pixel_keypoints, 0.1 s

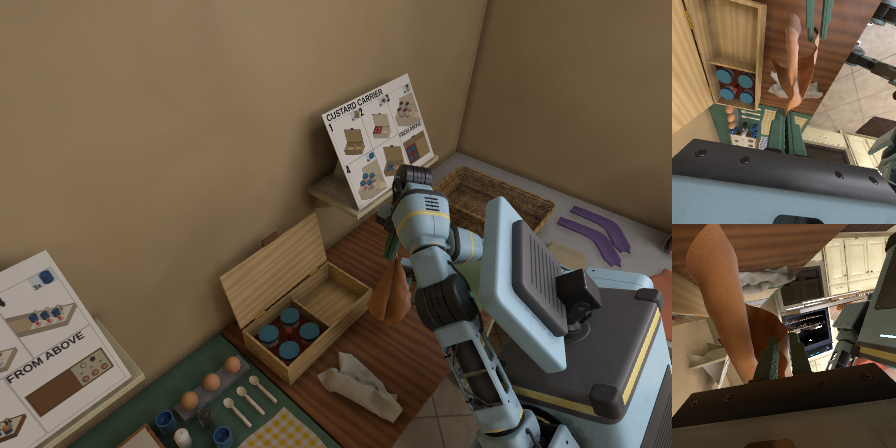R 218 219 1249, -33 78 -53, 94 23 -26, 17. L 138 78 1092, -21 87 45, 75 44 -50, 2. Base. Camera 1141, 0 -76 -65

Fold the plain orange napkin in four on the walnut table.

R581559500567607499577611501 L565482500555545502550541498
